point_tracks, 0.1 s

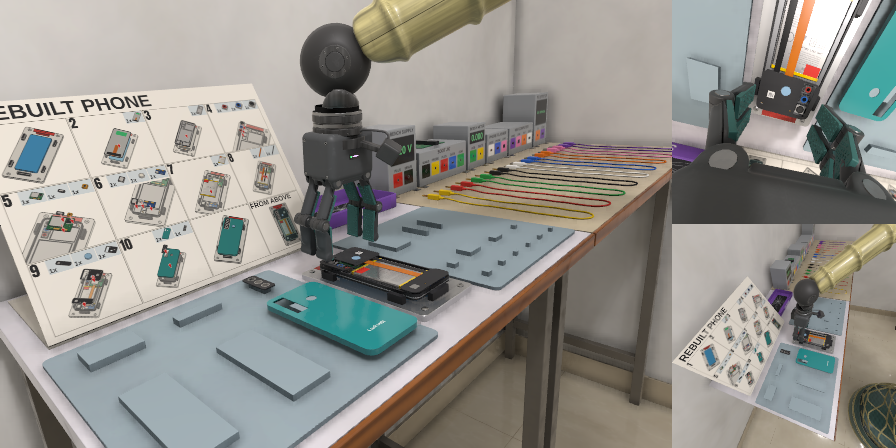R 6 19 648, 3 94 33, -70 26 -67, 79. Camera 1140, -7 -95 -29
0: (337.2, 150.7, 0.608)
1: (363.0, 227.6, 0.681)
2: (313.7, 247.4, 0.615)

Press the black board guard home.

0: (334.1, 148.8, 0.611)
1: (357.7, 224.4, 0.688)
2: (308.3, 244.0, 0.622)
